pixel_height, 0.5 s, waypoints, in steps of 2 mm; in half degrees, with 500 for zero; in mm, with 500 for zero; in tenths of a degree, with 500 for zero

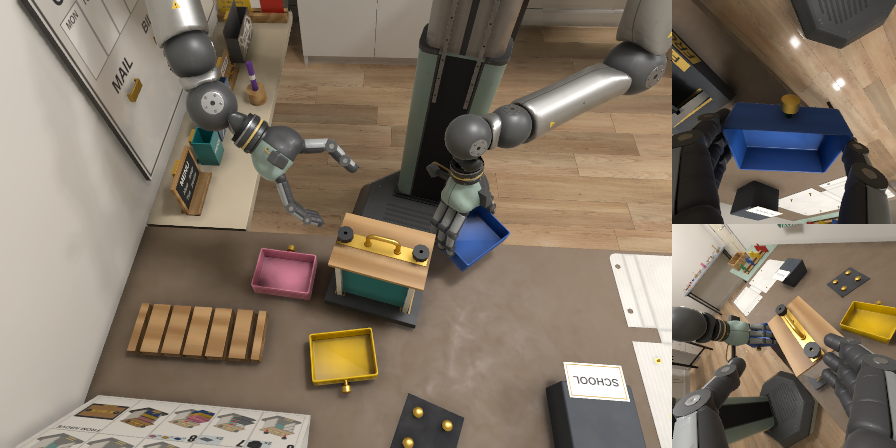R -30 601 421, 76 58 -29, -60 45 -66, 89, tips 0 -54 145, 23 53 147, 0 53 147, -23 52 147. L 246 787 451, 17 96 -21, 81 -1 59, 122, tips 0 75 145, 23 -66 147, 0 -66 147, -23 -65 147. Base. Camera 1661, -3 86 51, 100 3 0

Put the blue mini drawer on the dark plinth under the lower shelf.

R330190530500500500501t500500500i500500500m500500500r500500500 L426206434498549501485t500471507i500516502m500517502r500516502 B500500500
